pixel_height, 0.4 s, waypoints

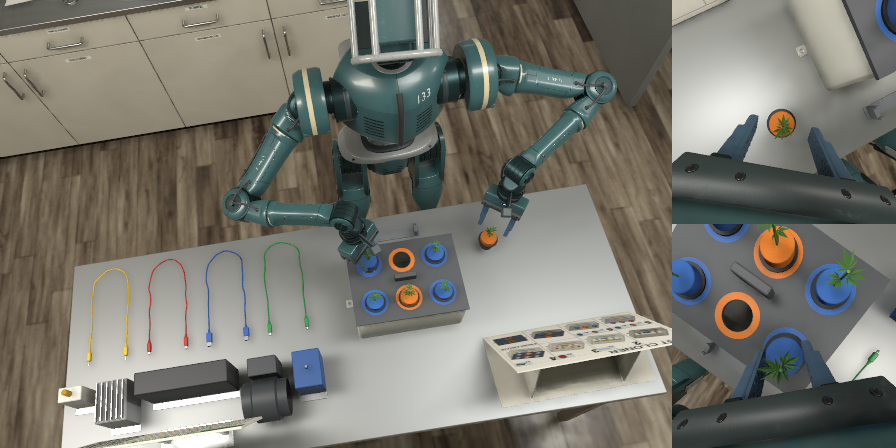R -30 1428 589, 25 95 -17, -56 0 -83, 45. L 327 1482 702, -19 94 -29, -85 -1 52, 66. Base. Camera 1617, -7 90 44, 100 8 0

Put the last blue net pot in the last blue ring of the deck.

R368262164500500500491 L493225135500500500500 B500500500
